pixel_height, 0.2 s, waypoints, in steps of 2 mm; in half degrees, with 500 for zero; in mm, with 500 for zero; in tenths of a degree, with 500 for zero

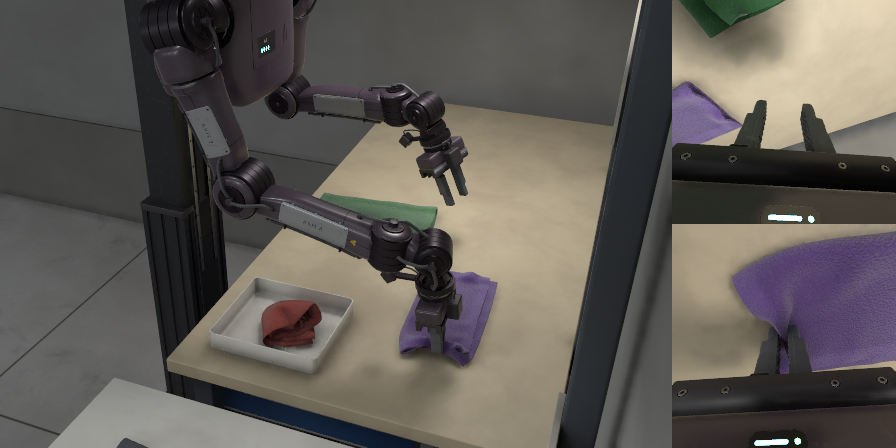R 192 917 1133, 12 99 5, 36 -9 93, 8. L 269 814 1527, 37 92 -13, 71 -19 67, 36. Base. Camera 1737, 0 50 86, 100 0 0

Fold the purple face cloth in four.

R437341411499500498493 L455194461 B500500500
